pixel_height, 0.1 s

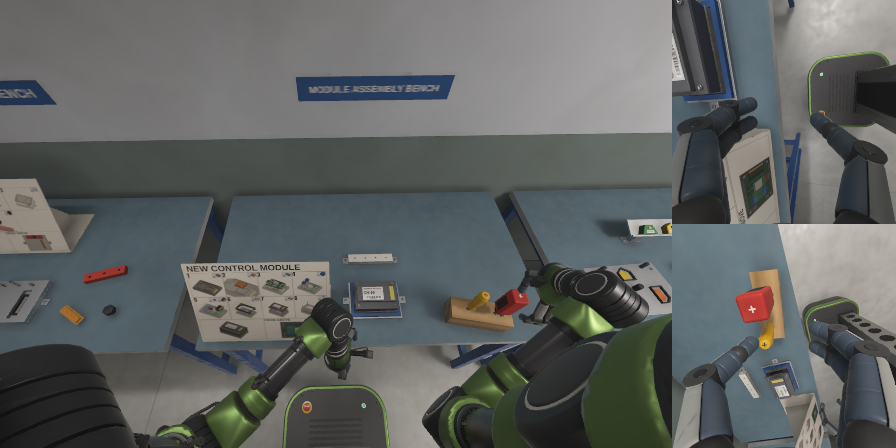R 479 683 240, 1 100 1, -17 1 -99, 55, tips 0 -37 146, 12 35 146, -12 36 147. L 37 861 158, 25 95 19, -14 23 -96, 58, tips 0 38 145, 12 -37 147, -12 -37 146. Base. Camera 968, 0 82 58, 100 0 0

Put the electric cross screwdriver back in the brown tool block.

R523306287499500500501t500500500i500500500m500500500 L348350107500500500501t500500500i500499500m500499500 B500500500
